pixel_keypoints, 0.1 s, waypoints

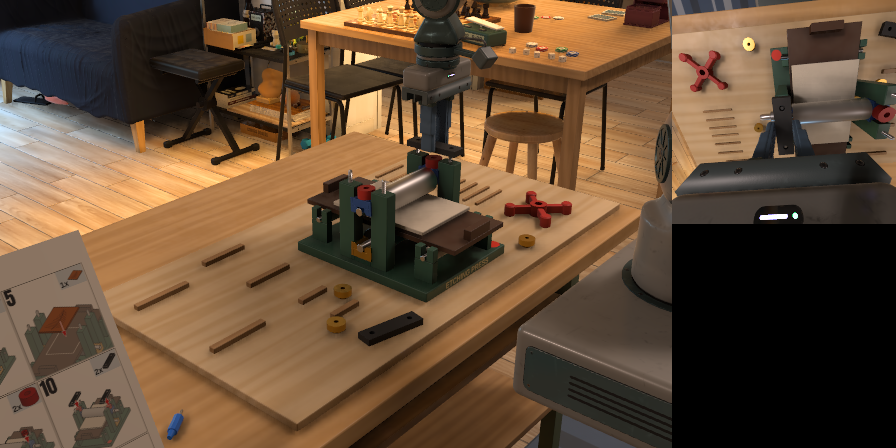R 152 -128 1312, 2 91 42, -67 32 -67, 23. Base. Camera 615, -2 -91 -42

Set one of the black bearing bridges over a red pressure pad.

R600270502601381497593386509 B500500500
